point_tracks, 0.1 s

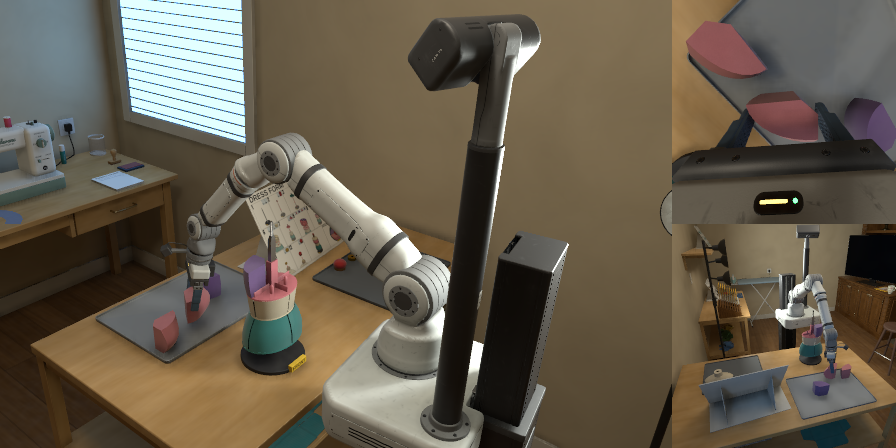R -395 202 1623, -23 88 41, -34 -47 82, 79. Base. Camera 977, 4 -91 -42
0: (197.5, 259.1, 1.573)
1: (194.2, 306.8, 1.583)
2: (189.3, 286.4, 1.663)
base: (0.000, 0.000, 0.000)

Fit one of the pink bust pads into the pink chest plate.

0: (195.6, 243.3, 1.528)
1: (190.9, 291.7, 1.539)
2: (189.8, 272.6, 1.618)
